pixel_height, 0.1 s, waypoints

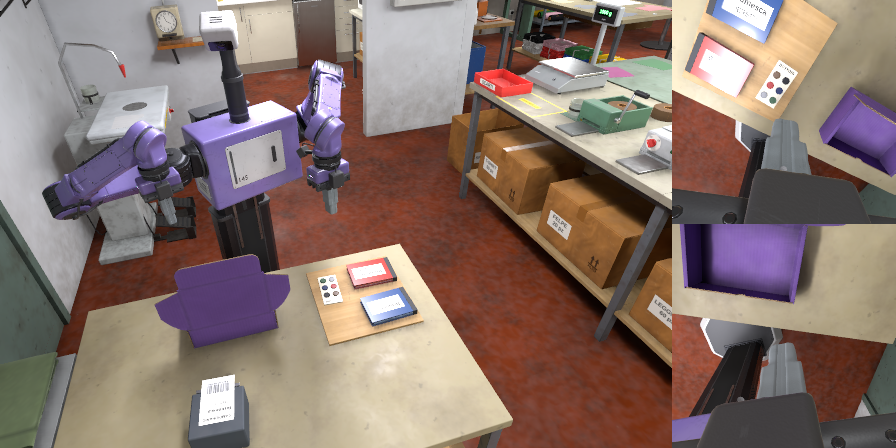R -450 614 889, 2 100 -3, -82 0 -57, 0. L -40 610 902, 2 100 -3, -83 0 -56, 0. Base. Camera 962, -3 59 81, 100 4 0

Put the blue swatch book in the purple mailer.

R176216347501499500501 L333208346499501500500 B500500500
